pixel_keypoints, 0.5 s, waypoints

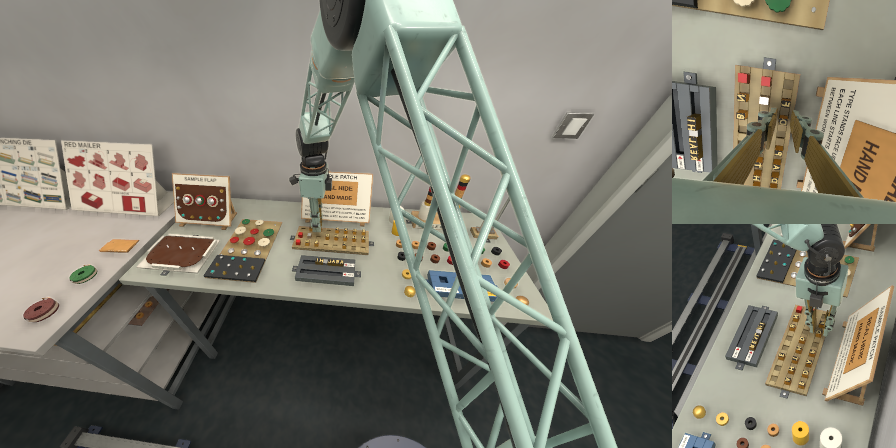R -75 0 943, 0 77 64, 11 -64 76, 27. Camera 660, 0 -76 -65

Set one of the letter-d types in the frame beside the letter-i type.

R479463501480503507482495497
